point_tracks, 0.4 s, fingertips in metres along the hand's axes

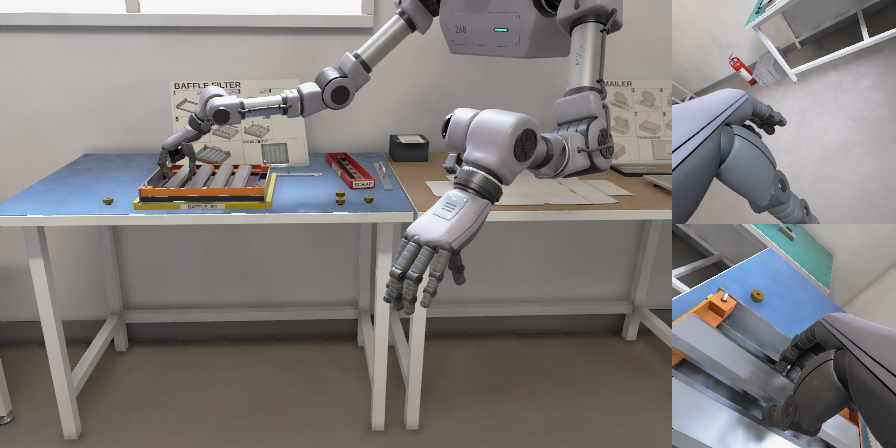R -427 -133 1498, -3 94 34, -100 -1 -5, 35, tips 15 19 124, 22 69 126, 5 69 125, -12 43 56, -28 40 50. L 126 87 756, -1 94 34, 84 -18 51, 96, tips 15 12 123, 26 -105 124, 5 -106 125, -16 -106 122, -40 -102 103. Base. Camera 1225, 1 -94 -34
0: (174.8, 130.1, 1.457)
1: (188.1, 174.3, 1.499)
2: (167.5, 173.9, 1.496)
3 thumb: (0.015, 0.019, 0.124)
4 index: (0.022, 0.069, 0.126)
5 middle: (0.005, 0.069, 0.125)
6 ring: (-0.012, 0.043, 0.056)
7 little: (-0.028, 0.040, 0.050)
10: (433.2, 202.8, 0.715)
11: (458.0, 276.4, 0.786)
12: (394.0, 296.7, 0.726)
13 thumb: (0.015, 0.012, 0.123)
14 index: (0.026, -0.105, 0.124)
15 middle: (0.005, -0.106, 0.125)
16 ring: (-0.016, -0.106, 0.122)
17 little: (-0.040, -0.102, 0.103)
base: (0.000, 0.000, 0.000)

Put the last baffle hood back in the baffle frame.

0: (174.7, 130.9, 1.455)
1: (185.5, 174.9, 1.499)
2: (170.5, 174.7, 1.497)
3 thumb: (0.017, 0.033, 0.122)
4 index: (0.021, 0.062, 0.124)
5 middle: (0.005, 0.063, 0.123)
10: (433.3, 202.8, 0.715)
11: (458.1, 276.4, 0.786)
12: (394.1, 296.7, 0.726)
